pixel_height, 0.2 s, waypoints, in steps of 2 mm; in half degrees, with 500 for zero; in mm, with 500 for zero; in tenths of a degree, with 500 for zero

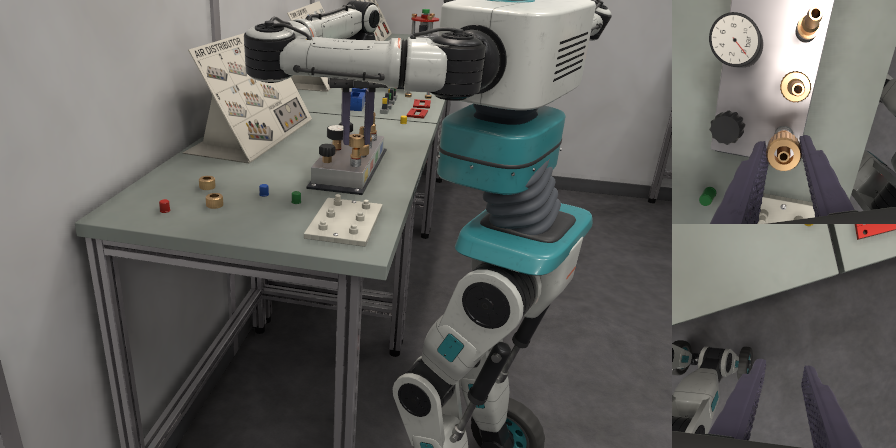R 377 362 1688, 0 100 0, 63 0 78, 40. L 55 420 1324, 0 100 0, 99 0 11, 35. Base. Camera 1390, 1 43 90, 100 -2 0

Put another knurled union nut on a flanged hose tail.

R470079514500500501500 L355146475500500500487 B500500500
